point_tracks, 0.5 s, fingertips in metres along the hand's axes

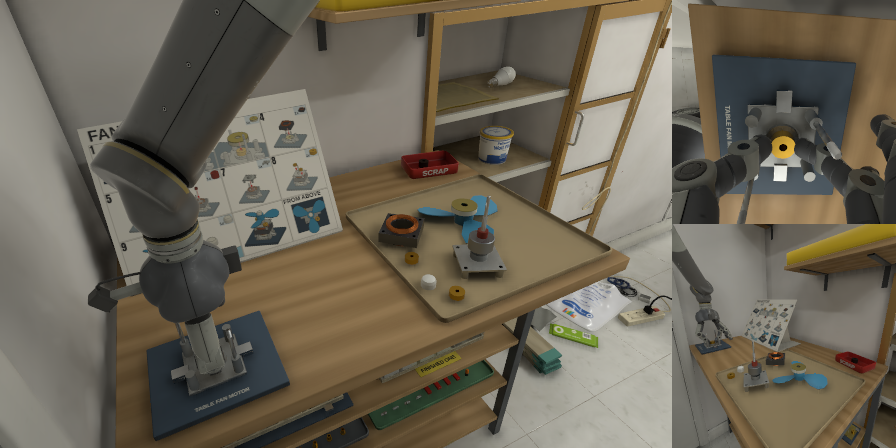R -176 170 564, 3 82 57, -42 -51 75, 21, tips 0 -24 175, 30 95 177, 0 20 178, -30 94 176. Base. Camera 488, -5 -84 -55
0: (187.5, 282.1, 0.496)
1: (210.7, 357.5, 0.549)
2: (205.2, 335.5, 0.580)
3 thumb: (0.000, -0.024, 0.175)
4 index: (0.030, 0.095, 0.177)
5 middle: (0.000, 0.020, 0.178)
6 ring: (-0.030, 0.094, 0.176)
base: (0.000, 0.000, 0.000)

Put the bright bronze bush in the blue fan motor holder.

0: (181.1, 257.6, 0.477)
1: (207.0, 344.2, 0.522)
2: (199.4, 311.3, 0.569)
3 thumb: (0.000, -0.038, 0.175)
4 index: (0.030, 0.109, 0.169)
5 middle: (0.000, 0.035, 0.178)
6 ring: (-0.030, 0.108, 0.169)
